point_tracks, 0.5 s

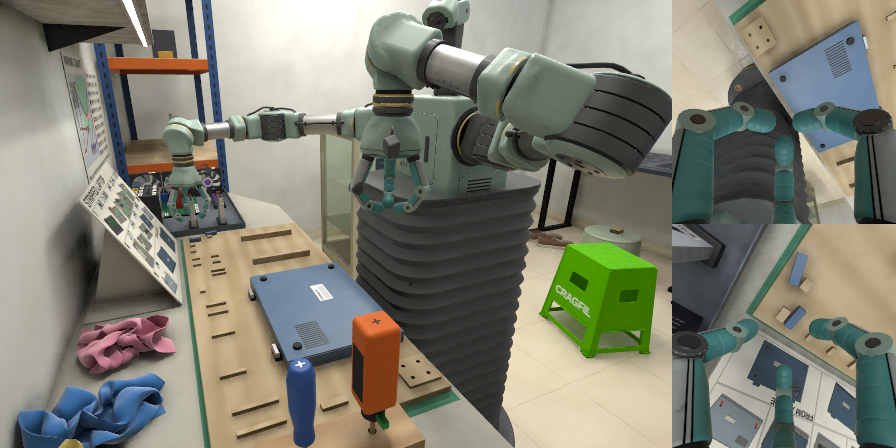R -445 -31 1194, 0 94 34, 49 29 -82, 54, tips 0 -35 146, 30 17 147, -30 17 146. L 83 -21 628, 0 94 34, -92 13 -36, 19, tips 0 17 132, 15 -9 133, -15 -9 133. Base. Camera 467, 0 -94 -33
0: (183.9, 174.1, 1.153)
1: (186.9, 209.6, 1.224)
2: (191.3, 216.3, 1.163)
3: (0.000, -0.035, 0.146)
4: (0.030, 0.017, 0.147)
5: (-0.030, 0.017, 0.146)
10: (390.6, 133.7, 0.588)
11: (376.3, 211.4, 0.621)
12: (397.6, 208.5, 0.635)
13: (0.000, 0.017, 0.132)
14: (0.015, -0.009, 0.133)
15: (-0.015, -0.009, 0.133)
base: (0.000, 0.000, 0.000)

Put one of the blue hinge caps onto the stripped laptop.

0: (197.0, 172.8, 1.170)
1: (204.8, 207.6, 1.245)
2: (197.9, 214.9, 1.175)
3: (0.000, -0.036, 0.146)
4: (0.030, 0.018, 0.147)
5: (-0.031, 0.018, 0.147)
10: (390.7, 133.7, 0.588)
11: (376.5, 211.4, 0.621)
12: (397.6, 208.6, 0.635)
